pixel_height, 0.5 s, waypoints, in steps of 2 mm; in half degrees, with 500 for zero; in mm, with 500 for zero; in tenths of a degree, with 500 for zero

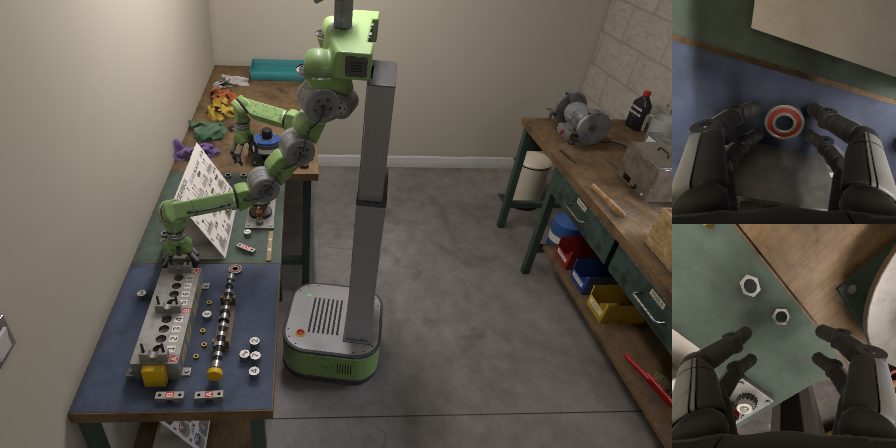R -361 1120 2043, 0 100 0, 60 0 80, 71, tips 19 -43 146, 18 43 147, -18 43 147, -18 -42 147. L -487 1203 1359, 0 100 1, 96 0 29, 51, tips 18 34 147, 18 -33 147, -18 -33 146, -18 33 147. Base. Camera 2023, 3 58 81, 100 -5 0

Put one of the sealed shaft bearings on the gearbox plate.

R244157451500500500499t500500500i500499500m500500500r500500500 L182270409500500500493t500494500i500506500m500505500r500495500 B500500500
